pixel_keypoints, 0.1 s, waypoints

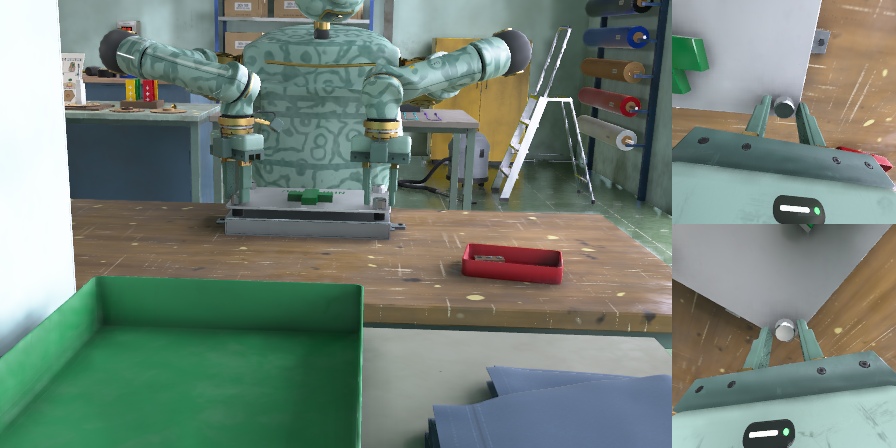R -193 -58 1486, -2 97 24, 70 19 -69, 36. L 84 -49 1477, -1 97 23, 99 5 -15, 36. Base. Camera 377, 2 -97 -24

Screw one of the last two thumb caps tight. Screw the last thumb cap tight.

R400363500397454490405456509 L544368500547460503537460497 B500500500
